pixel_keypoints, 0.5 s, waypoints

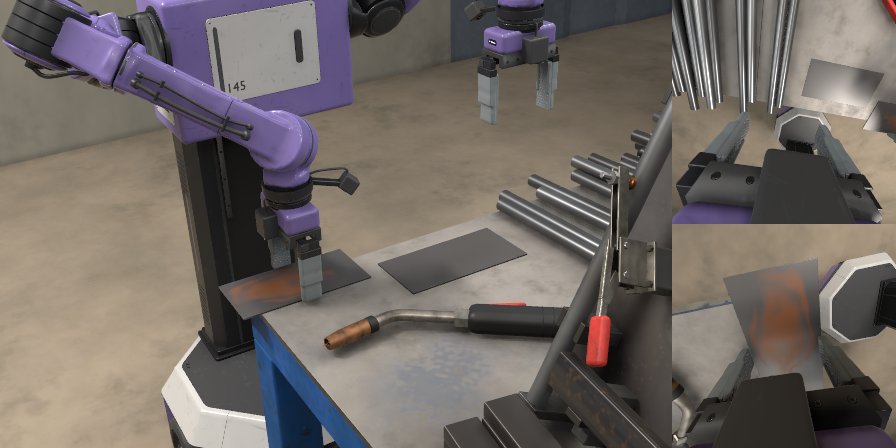R -59 73 1212, 5 87 49, -46 -41 79, 94. L 272 -176 1256, 7 89 46, -89 27 -38, 94. Camera 633, -7 -89 -46

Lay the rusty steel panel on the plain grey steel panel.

R432430541465557504437542515 L682205500648335500709311500
